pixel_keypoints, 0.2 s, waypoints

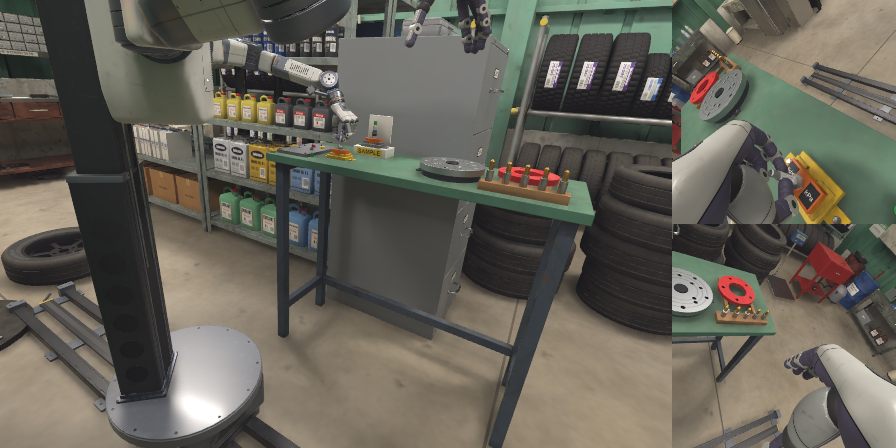R 186 -319 598, -5 93 38, 97 -4 23, 96, tips 15 -12 123, 21 106 124, 4 106 125, -13 107 122, -28 104 102. L 21 -299 1246, -6 92 38, -65 -33 68, 0, tips 18 -35 106, 19 -55 108, 6 -44 63, -10 -42 56, -22 -42 51. Base. Camera 1129, 5 -93 -38

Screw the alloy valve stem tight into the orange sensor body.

R616122500 L507326499504376500506378497t501495498i501506497m500500500r500500500l501501501 B500500500
